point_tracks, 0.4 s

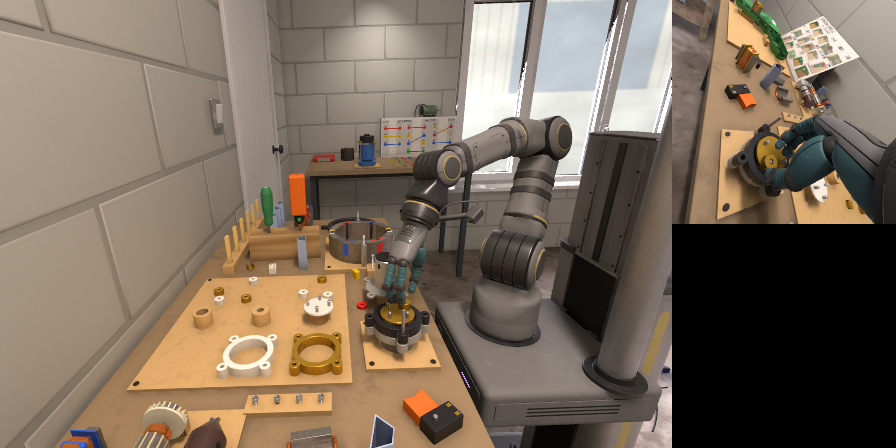R 116 114 556, 4 94 33, -69 26 -67, 27, tips 13 20 104, 20 59 105, 5 59 105. Base. Camera 383, -3 -94 -33
0: (407.1, 223.3, 0.516)
1: (412.1, 285.6, 0.572)
2: (396.4, 296.9, 0.540)
3: (0.013, 0.020, 0.104)
4: (0.020, 0.059, 0.105)
5: (0.005, 0.059, 0.105)
base: (0.000, 0.000, 0.000)

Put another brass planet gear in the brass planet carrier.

0: (378.2, 190.8, 0.553)
1: (385.9, 252.4, 0.609)
2: (368.7, 260.9, 0.578)
5: (0.006, 0.059, 0.105)
